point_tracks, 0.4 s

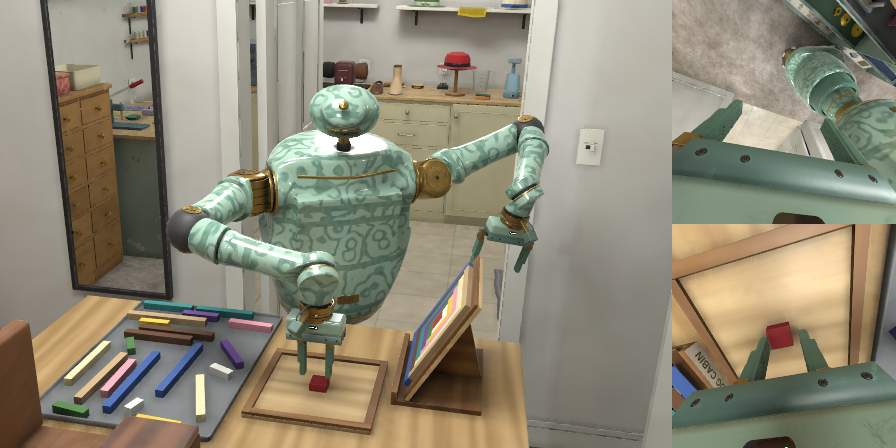R -41 292 1440, -2 94 34, -98 -9 19, 41. L 409 101 1832, -23 85 48, -97 -17 -16, 110. Base. Camera 806, 2 -94 -33
0: (315.4, 314.8, 1.399)
1: (329.8, 370.2, 1.434)
2: (300.0, 366.4, 1.445)
10: (511.0, 222.4, 1.775)
11: (471.0, 258.2, 1.822)
12: (518.5, 266.3, 1.843)
base: (0.000, 0.000, 0.000)

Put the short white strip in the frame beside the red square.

0: (269.6, 312.3, 1.373)
1: (285.1, 369.4, 1.406)
2: (256.0, 364.4, 1.422)
10: (511.0, 222.5, 1.775)
11: (470.9, 258.3, 1.822)
12: (518.5, 266.4, 1.843)
